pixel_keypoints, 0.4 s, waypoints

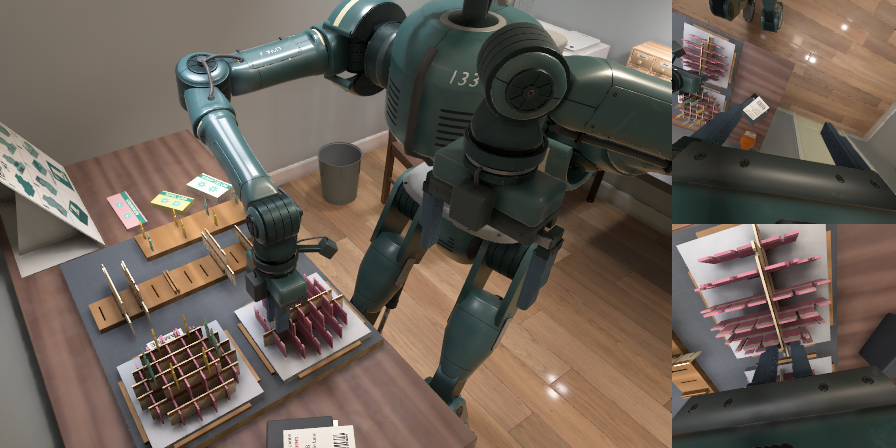R -96 157 894, -4 78 62, 57 53 -63, 18. L 144 41 559, 0 77 64, 69 47 -56, 110. Base. Camera 771, 0 -77 -64

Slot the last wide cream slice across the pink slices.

R428499441426577448436600445 L661413500 B500500500
